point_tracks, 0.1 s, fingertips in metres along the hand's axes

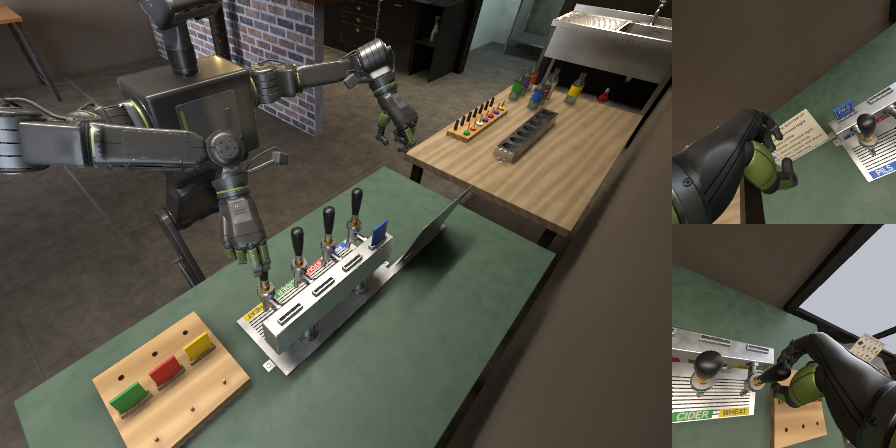R -159 71 683, -3 72 69, 38 65 -66, 30, tips 16 26 124, 24 70 125, 6 71 126, -10 40 63, -21 39 57. L 146 -193 868, -4 73 68, -74 -48 47, 17, tips 17 -24 106, 17 -70 108, 6 -43 74, -10 -40 66, -21 -40 59. Base. Camera 1590, 3 -73 -69
0: (248.1, 214.3, 0.600)
1: (254.1, 249.5, 0.700)
2: (259.6, 266.9, 0.667)
3 thumb: (0.016, 0.026, 0.124)
4 index: (0.024, 0.070, 0.125)
5 middle: (0.006, 0.071, 0.126)
6 ring: (-0.010, 0.040, 0.063)
7 little: (-0.021, 0.039, 0.057)
10: (399.6, 103.1, 0.786)
11: (385.8, 145.6, 0.877)
12: (397.6, 151.1, 0.859)
13 thumb: (0.017, -0.024, 0.106)
14 index: (0.017, -0.070, 0.108)
15 middle: (0.006, -0.043, 0.074)
16 ring: (-0.010, -0.040, 0.066)
17 little: (-0.021, -0.040, 0.059)
base: (0.000, 0.000, 0.000)

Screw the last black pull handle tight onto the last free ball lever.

0: (248.8, 214.0, 0.600)
1: (251.2, 252.6, 0.692)
2: (264.0, 262.9, 0.674)
3 thumb: (0.015, 0.031, 0.124)
4 index: (0.024, 0.067, 0.126)
5 middle: (0.006, 0.065, 0.126)
6 ring: (-0.010, 0.040, 0.066)
7 little: (-0.021, 0.039, 0.059)
10: (399.9, 103.3, 0.786)
11: (386.0, 145.8, 0.877)
12: (397.9, 151.3, 0.859)
13 thumb: (0.017, -0.023, 0.106)
14 index: (0.017, -0.070, 0.107)
